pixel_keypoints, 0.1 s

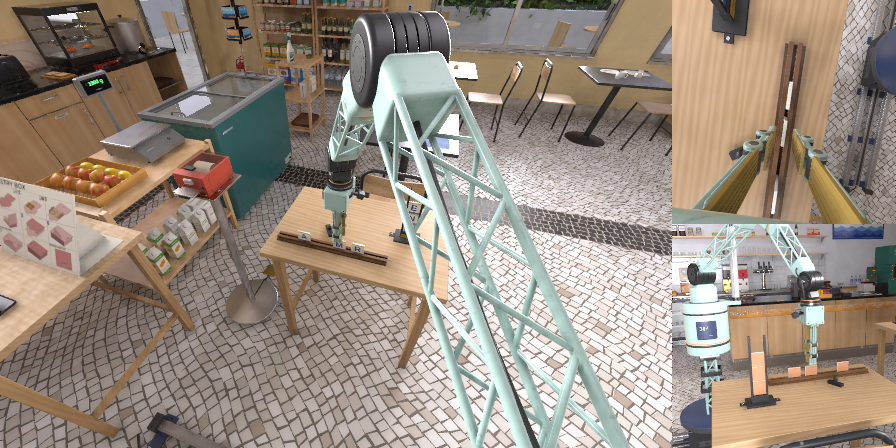R 14 39 1107, 0 74 68, -31 65 -70, 32. Base. Camera 880, 0 -73 -68

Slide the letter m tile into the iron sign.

R503485513504512512501525512 B500500500
